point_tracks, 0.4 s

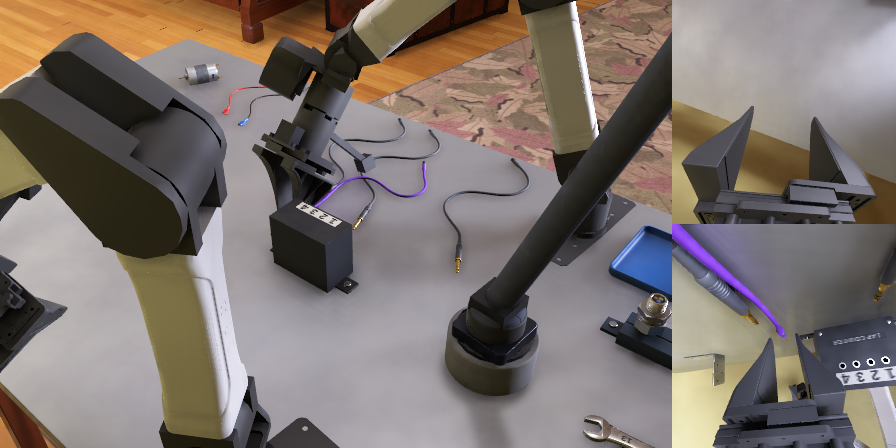R -64 -16 980, -45 89 6, 73 40 -55, 30. L -321 68 718, 5 27 96, 79 58 -21, 75. Camera 604, -3 -79 -61
0: (328.0, 137.3, 0.973)
1: (279.1, 205.4, 0.994)
2: (302.9, 219.0, 0.966)
10: (-33.0, 262.3, 0.603)
11: (63.4, 314.4, 0.708)
12: (1.2, 260.3, 0.728)

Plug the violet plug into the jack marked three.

0: (327.1, 141.2, 0.975)
1: (278.0, 208.9, 0.996)
2: (301.8, 222.6, 0.968)
10: (-33.0, 262.3, 0.603)
11: (63.4, 314.5, 0.708)
12: (1.1, 260.3, 0.728)
